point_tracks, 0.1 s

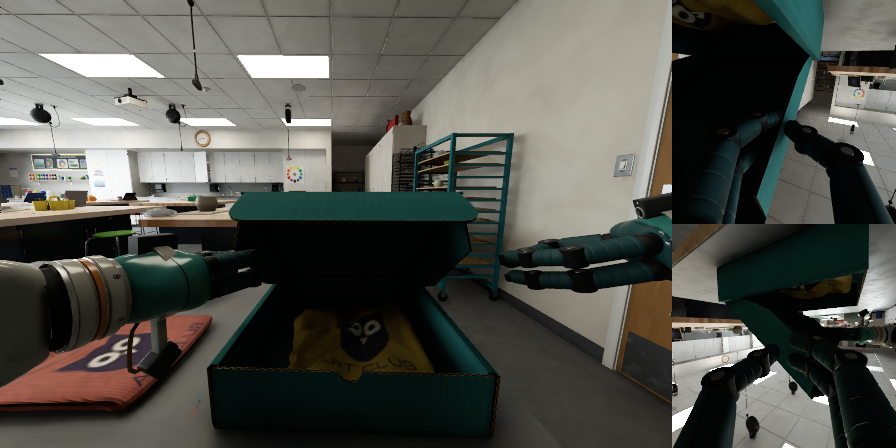R 217 46 267, -82 24 52, -50 13 -85, 6, tips 0 -12 146, 12 13 147, -12 11 147. L -115 46 305, 39 -5 92, -92 -5 38, 0, tips 0 8 145, 12 -7 146, -12 -8 146. Base. Head -3 8. Camera 240, 0 -99 -14
0: (681.2, 241.4, 0.204)
1: (515.6, 258.8, 0.278)
2: (519.9, 265.0, 0.255)
3: (0.000, -0.012, 0.146)
4: (0.012, 0.013, 0.147)
5: (-0.012, 0.011, 0.147)
10: (150.0, 282.2, 0.195)
11: (245.3, 255.9, 0.309)
12: (256.7, 257.5, 0.302)
13: (0.000, 0.008, 0.145)
14: (0.012, -0.007, 0.146)
15: (-0.012, -0.008, 0.146)
base: (0.000, 0.000, 0.000)
head: (-0.052, 0.140)

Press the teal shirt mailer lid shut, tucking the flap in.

0: (661.5, 208.5, 0.222)
1: (515.4, 242.7, 0.282)
2: (521.1, 246.4, 0.264)
3: (0.000, -0.006, 0.146)
4: (0.012, 0.007, 0.147)
5: (-0.012, 0.005, 0.147)
10: (150.1, 282.0, 0.195)
11: (245.4, 256.2, 0.310)
12: (256.8, 257.8, 0.302)
13: (0.000, -0.002, 0.141)
14: (0.012, 0.005, 0.139)
15: (-0.012, 0.002, 0.142)
